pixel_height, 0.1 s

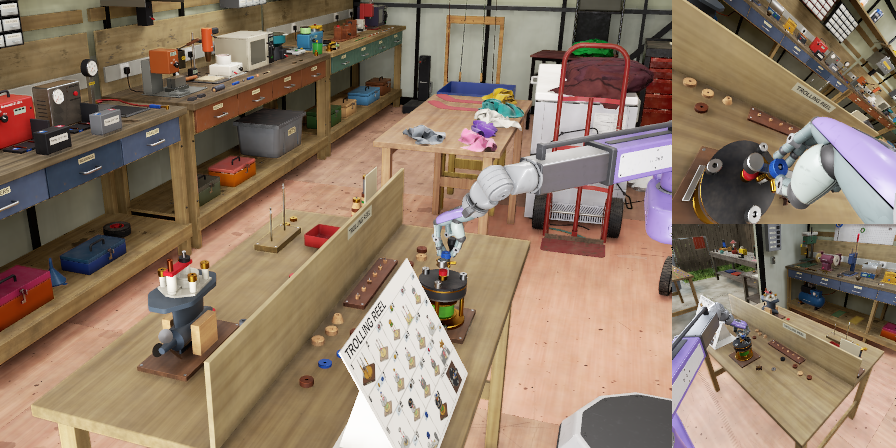R 275 718 1668, 0 100 0, -74 0 68, 14, tips 8 34 121, 25 62 123, 6 63 122, -8 28 65, -17 31 57. Base. Camera 907, 0 36 93, 100 0 0

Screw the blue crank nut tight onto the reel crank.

R446251188500526500486t514522490i496489496m500491496r500500498l500500500 B500500500
